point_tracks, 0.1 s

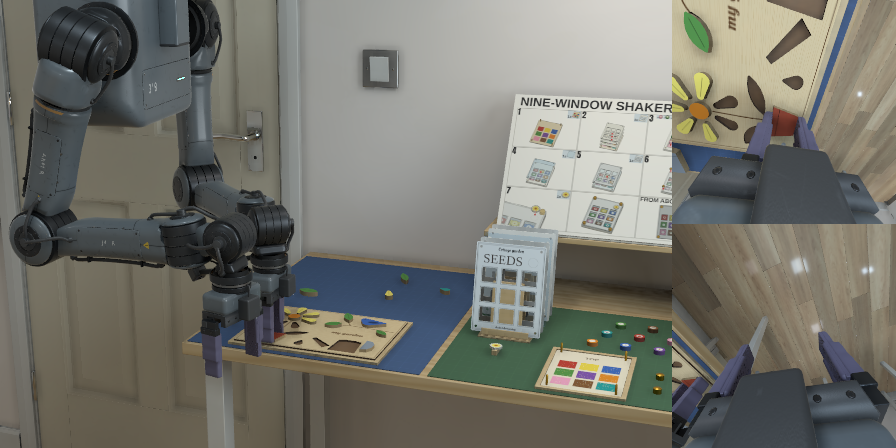R -168 222 1696, 1 96 26, -55 22 -81, 94. L -122 203 1930, 1 97 26, -36 24 -90, 33. Base. Camera 720, 0 -97 -26
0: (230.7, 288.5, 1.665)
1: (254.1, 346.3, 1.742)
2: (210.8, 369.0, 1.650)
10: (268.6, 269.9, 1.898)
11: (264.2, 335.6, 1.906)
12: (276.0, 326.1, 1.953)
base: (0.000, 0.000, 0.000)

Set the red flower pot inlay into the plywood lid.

0: (230.7, 288.3, 1.664)
1: (254.1, 346.1, 1.742)
2: (210.8, 368.9, 1.650)
10: (268.5, 270.3, 1.899)
11: (262.5, 337.4, 1.899)
12: (277.6, 325.2, 1.960)
